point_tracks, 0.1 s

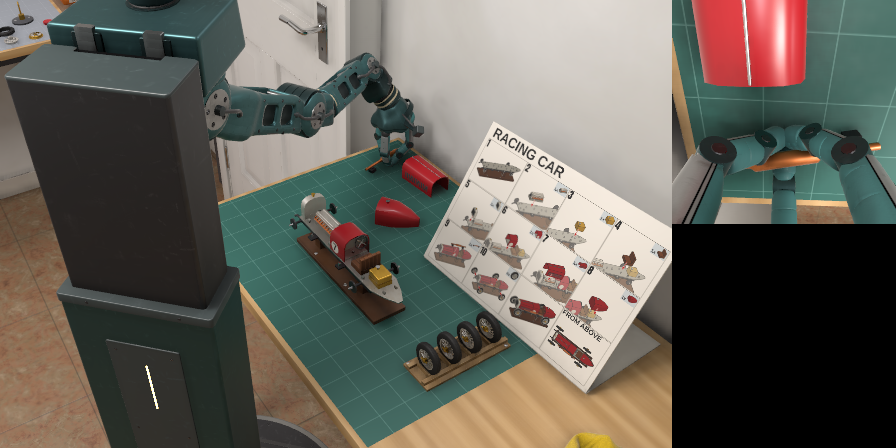R 130 -153 1763, 2 78 62, -100 6 -6, 0, tips 0 -6 152, 7 4 152, -10 6 150. Base. Camera 997, -2 -78 -62
0: (391.7, 113.4, 1.689)
1: (394.4, 157.7, 1.764)
2: (385.8, 158.2, 1.763)
3: (0.000, -0.006, 0.152)
4: (0.007, 0.004, 0.152)
5: (-0.010, 0.006, 0.150)
base: (0.000, 0.000, 0.000)

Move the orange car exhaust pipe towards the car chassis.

0: (391.8, 112.3, 1.687)
1: (394.4, 156.7, 1.762)
2: (386.0, 157.2, 1.761)
3: (0.000, 0.006, 0.145)
4: (-0.009, -0.005, 0.141)
5: (0.002, -0.001, 0.143)
